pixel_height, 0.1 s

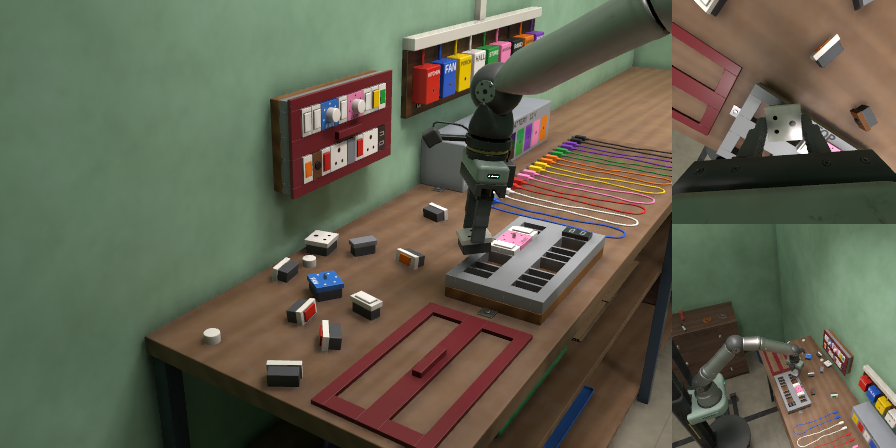R 215 449 1038, -8 100 -1, -4 1 100, 45. Base. Camera 546, 0 39 92, 100 1 0

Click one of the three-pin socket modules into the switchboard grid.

R499228100498465502490 B500500500
